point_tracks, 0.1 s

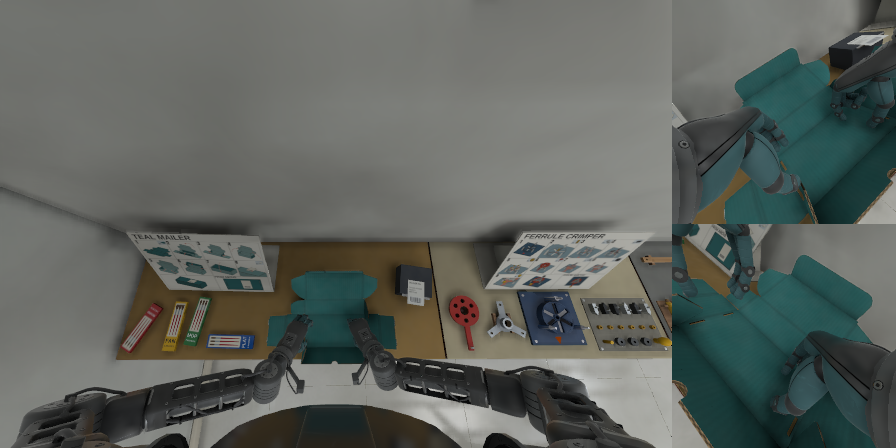R 61 399 831, -13 41 90, -34 -87 35, 22, tips 14 20 124, 15 71 125, 6 43 74, -10 40 66. L -102 381 776, 17 39 90, -25 91 -34, 47, tips 16 -15 124, 21 -77 126, 4 -77 125, -13 -77 122. Base. Head 0 69. Camera 1696, 0 -36 -93
0: (358.8, 331.2, 0.723)
1: (353.5, 336.4, 0.824)
2: (349.4, 324.6, 0.839)
3: (0.014, 0.020, 0.124)
4: (0.015, 0.071, 0.125)
5: (0.006, 0.043, 0.074)
6: (-0.010, 0.040, 0.066)
10: (294.0, 335.1, 0.668)
11: (302.8, 343.5, 0.765)
12: (308.4, 322.7, 0.788)
13: (0.016, -0.015, 0.124)
14: (0.021, -0.077, 0.126)
15: (0.004, -0.077, 0.125)
16: (-0.013, -0.077, 0.122)
base: (0.000, 0.000, 0.000)
head: (-0.001, 1.199)

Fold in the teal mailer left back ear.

0: (358.6, 330.8, 0.736)
1: (353.3, 335.3, 0.838)
2: (349.5, 324.1, 0.851)
3: (0.020, 0.027, 0.125)
4: (0.014, 0.080, 0.127)
6: (-0.010, 0.040, 0.065)
10: (281.8, 321.3, 0.668)
11: (294.8, 335.5, 0.755)
12: (300.2, 314.8, 0.783)
13: (0.015, -0.017, 0.124)
15: (0.004, -0.078, 0.125)
16: (-0.012, -0.077, 0.122)
